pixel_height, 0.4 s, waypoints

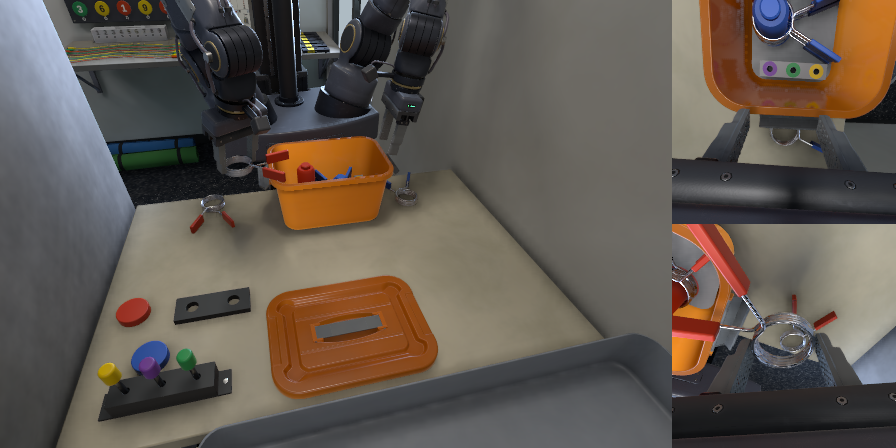R -199 366 637, -18 97 18, -71 0 -70, 59. L 125 375 745, -17 98 -3, -18 -1 98, 65. Base. Camera 557, 1 64 77, 100 -1 0

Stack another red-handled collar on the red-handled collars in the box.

R269147191500574500494 L406141175497440505500 B500500500
